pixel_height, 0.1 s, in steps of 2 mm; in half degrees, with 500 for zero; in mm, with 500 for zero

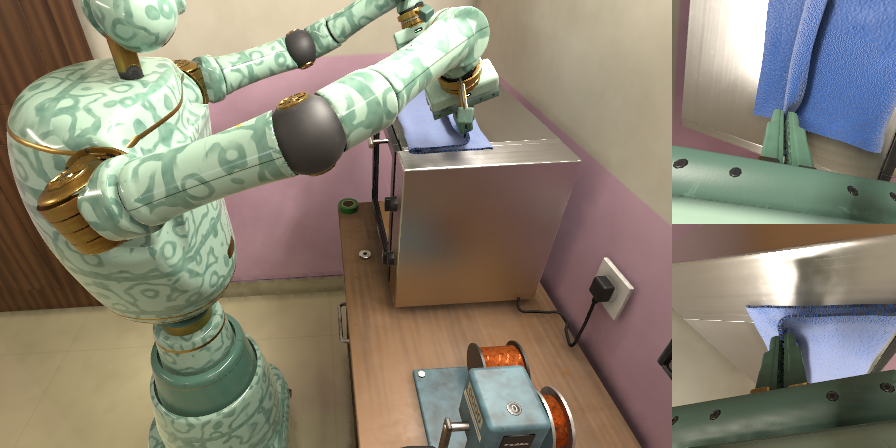R 228 331 740, 29 85 44, -94 34 -4, 3. L 218 330 1035, 34 91 -24, -94 35 -3, 4. Camera 1557, -2 60 80, 100 4 0

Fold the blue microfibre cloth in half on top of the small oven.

R465126611500500500497 L431075612500500500497
